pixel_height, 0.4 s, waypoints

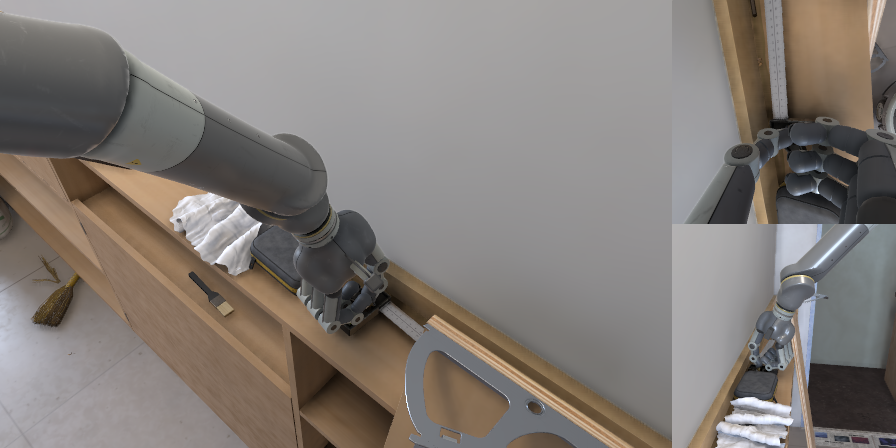R 46 645 489, 39 91 13, -75 40 -54, 0, tips 0 1 175, 30 14 132, 0 15 132, -30 14 132. Camera 683, 0 71 70, 100 0 0

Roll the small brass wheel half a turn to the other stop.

R365299018481500490500t500500503i500500500m500500500r500500500
